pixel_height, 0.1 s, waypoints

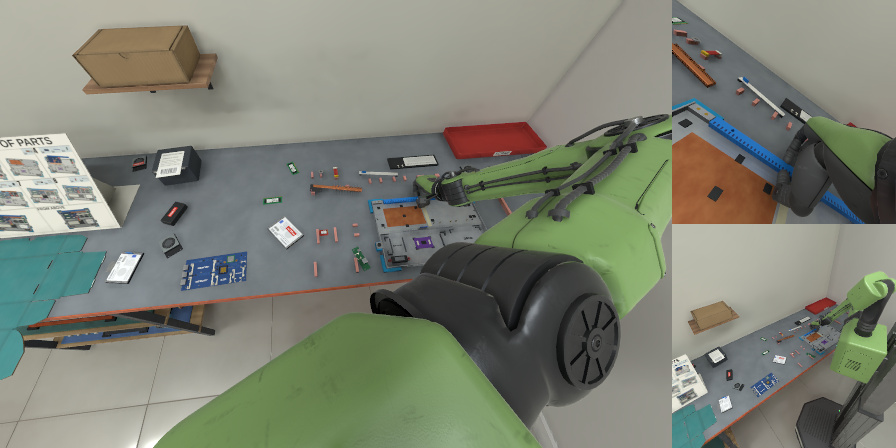R 278 637 481, 0 100 5, -11 -5 99, 3, tips 18 33 106, 19 59 107, 6 45 63, -11 43 55. Base. Camera 645, 0 86 52, 100 0 0

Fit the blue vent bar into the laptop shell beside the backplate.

R416199008499501500497t500500500i500500500m500500501r500500500 B500500500
